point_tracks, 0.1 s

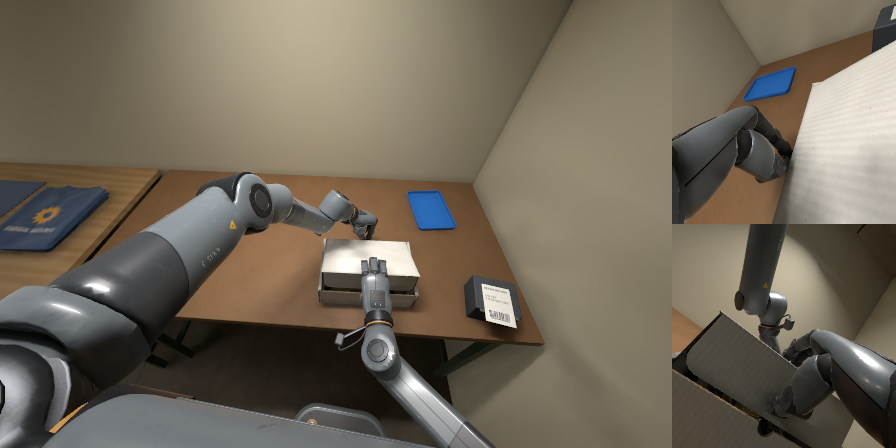R 87 146 681, 4 -11 99, 3 -99 -11, 51, tips 17 12 124, 27 80 125, 6 80 125, -16 81 121. L 107 51 855, 8 74 67, -79 45 -41, 0, tips 14 -38 123, 24 -48 124, 6 -44 69, -13 -41 62. Base. Head 9 49. Camera 746, 0 -66 -75
0: (370.8, 292.1, 0.562)
1: (365.6, 287.4, 0.686)
2: (366.8, 262.9, 0.677)
3: (0.017, 0.012, 0.124)
4: (0.027, 0.080, 0.125)
5: (0.006, 0.080, 0.125)
6: (-0.016, 0.081, 0.121)
10: (365.7, 211.0, 0.775)
11: (363.3, 238.7, 0.851)
12: (367.5, 236.0, 0.859)
13: (0.014, -0.038, 0.123)
14: (0.024, -0.048, 0.124)
15: (0.006, -0.044, 0.069)
16: (-0.013, -0.041, 0.062)
base: (0.000, 0.000, 0.000)
head: (0.151, 0.852)

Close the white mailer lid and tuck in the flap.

0: (370.6, 292.4, 0.566)
1: (365.5, 287.3, 0.689)
2: (366.7, 263.4, 0.681)
3: (0.017, 0.013, 0.124)
4: (0.026, 0.080, 0.125)
5: (0.006, 0.079, 0.124)
6: (-0.016, 0.080, 0.121)
10: (365.7, 211.1, 0.776)
11: (363.4, 238.8, 0.852)
12: (367.6, 236.1, 0.860)
13: (0.015, -0.041, 0.121)
14: (0.024, -0.049, 0.124)
16: (-0.013, -0.041, 0.061)
